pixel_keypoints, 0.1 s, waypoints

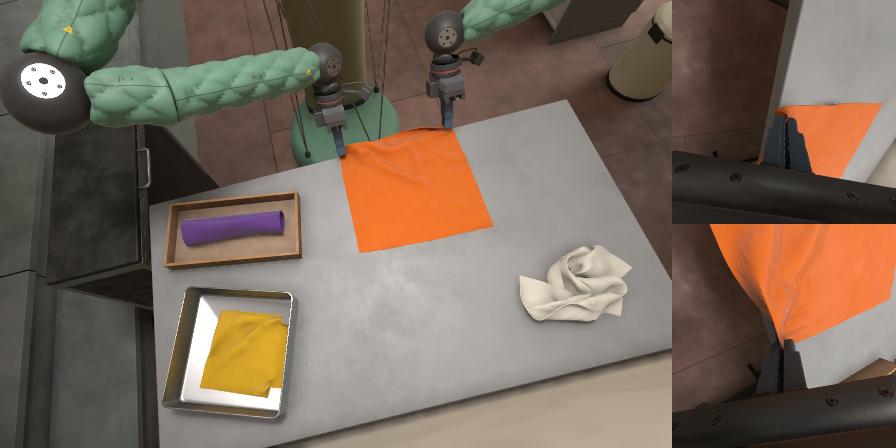R 12 -189 935, 20 77 60, 14 59 -80, 3. L 282 -256 931, 20 78 60, 13 58 -80, 2. Base. Camera 830, -10 -35 -93

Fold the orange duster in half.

R492315465502384465503388471 L613269460616345468614342462 B500500500
